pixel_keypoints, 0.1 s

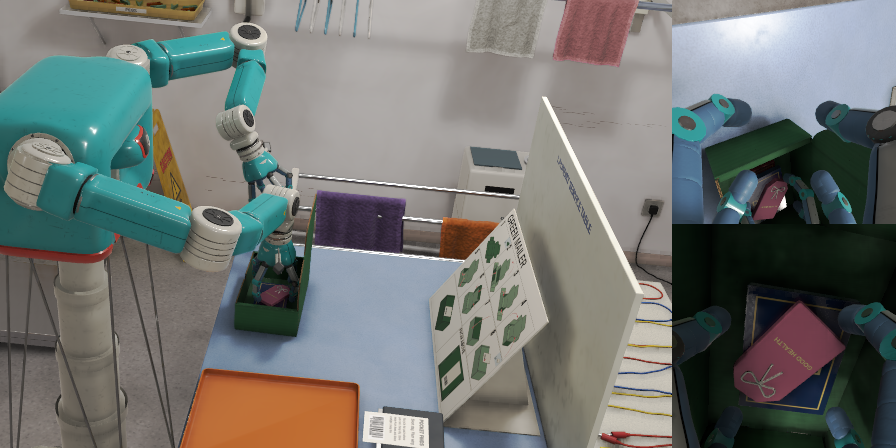R -136 141 1835, -8 87 49, -77 -37 52, 90, tips 0 -51 123, 52 0 123, 0 52 123, -52 0 123. L -138 -54 1955, 42 82 38, 75 -55 36, 58, tips 0 36 123, 36 0 123, 0 -36 123, -36 0 123. Base. Camera 1087, 9 -87 -49

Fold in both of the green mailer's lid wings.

R439505485453589487420562484t500507500i492500500m500491500r508500500 L421396497458449496428476496t500500500i500500500m500500500r500500500
